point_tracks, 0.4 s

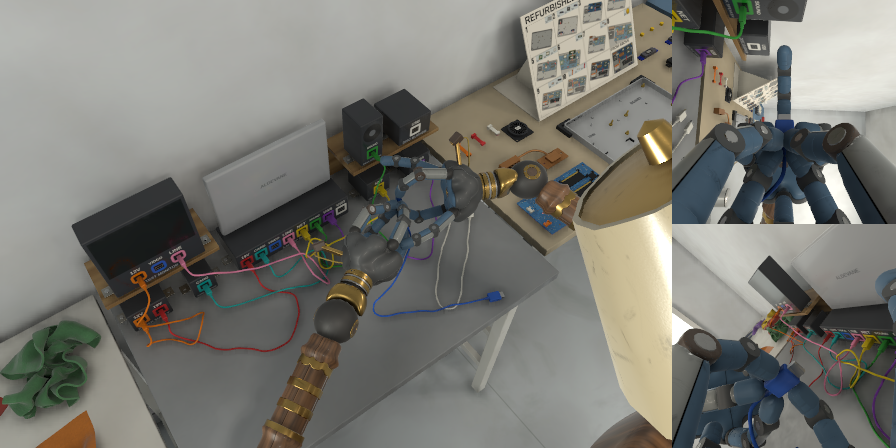R 127 -51 1232, -99 15 0, 10 60 79, 19, tips 0 -20 163, 116 0 177, 0 19 162, -116 0 177. L 126 -28 1215, 44 -74 51, -70 -64 -31, 4, tips 0 11 177, 12 0 177, 2 -13 178, -14 2 178. Base. Camera 1184, -5 -60 -80
0: (450.8, 190.3, 1.232)
1: (394.7, 193.0, 1.217)
2: (395.0, 204.7, 1.248)
3: (0.000, -0.020, 0.163)
4: (0.116, 0.000, 0.177)
5: (0.000, 0.019, 0.162)
6: (-0.116, 0.000, 0.177)
10: (371.3, 253.3, 1.155)
11: (391.1, 205.7, 1.212)
12: (398.9, 213.2, 1.219)
13: (0.000, 0.011, 0.177)
14: (0.012, 0.000, 0.177)
15: (0.002, -0.013, 0.178)
16: (-0.014, 0.002, 0.178)
base: (0.000, 0.000, 0.000)

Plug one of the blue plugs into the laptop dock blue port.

0: (450.9, 190.3, 1.232)
1: (394.7, 190.9, 1.211)
2: (395.1, 206.6, 1.253)
3: (0.000, -0.026, 0.163)
4: (0.137, 0.000, 0.164)
5: (0.000, 0.025, 0.162)
6: (-0.137, 0.000, 0.164)
10: (371.4, 253.2, 1.155)
11: (391.9, 206.2, 1.212)
12: (398.3, 212.4, 1.219)
13: (0.000, 0.007, 0.175)
14: (0.004, 0.000, 0.173)
15: (0.000, -0.003, 0.173)
16: (-0.004, 0.000, 0.173)
